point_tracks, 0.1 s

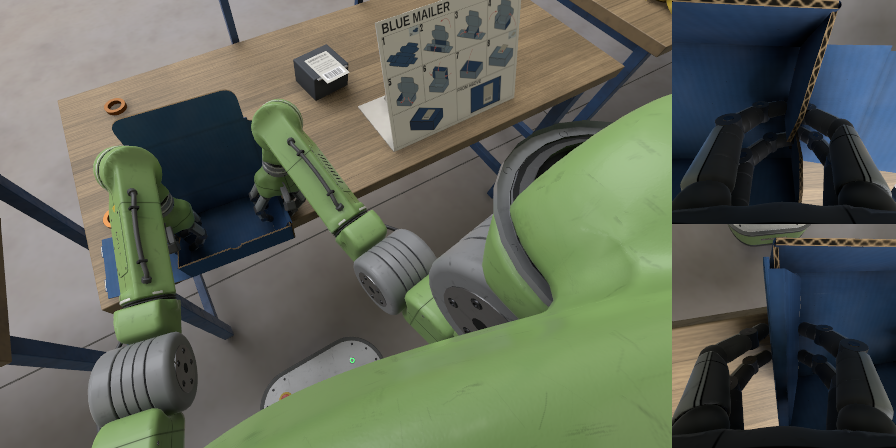R -137 -36 758, -16 51 84, -91 26 -33, 31, tips 18 -23 147, 18 23 146, -18 24 146, -18 -23 147. L -330 39 727, -2 48 88, -92 34 -21, 0, tips 19 11 147, 18 -3 141, -18 6 135, -18 20 147. Base. Camera 1483, 0 -46 -89
0: (277.0, 174.7, 0.657)
1: (286.9, 204.9, 0.767)
2: (266.1, 210.3, 0.750)
3: (0.018, -0.023, 0.147)
4: (0.018, 0.023, 0.146)
5: (-0.018, 0.024, 0.146)
6: (-0.018, -0.023, 0.147)
10: (164.4, 213.5, 0.622)
11: (183.3, 242.1, 0.725)
12: (192.3, 239.0, 0.729)
13: (0.019, 0.011, 0.147)
14: (0.018, -0.003, 0.141)
15: (-0.018, 0.006, 0.135)
16: (-0.018, 0.020, 0.147)
base: (0.000, 0.000, 0.000)

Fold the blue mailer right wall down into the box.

0: (270.9, 176.1, 0.654)
1: (285.9, 204.2, 0.765)
2: (266.2, 210.5, 0.752)
3: (0.018, -0.022, 0.147)
4: (0.018, 0.022, 0.146)
5: (-0.018, 0.023, 0.146)
6: (-0.018, -0.021, 0.147)
10: (164.4, 214.1, 0.625)
11: (183.9, 242.9, 0.727)
12: (192.8, 239.7, 0.731)
13: (0.019, 0.003, 0.143)
14: (0.018, 0.007, 0.135)
15: (-0.018, 0.013, 0.131)
16: (-0.018, 0.014, 0.146)
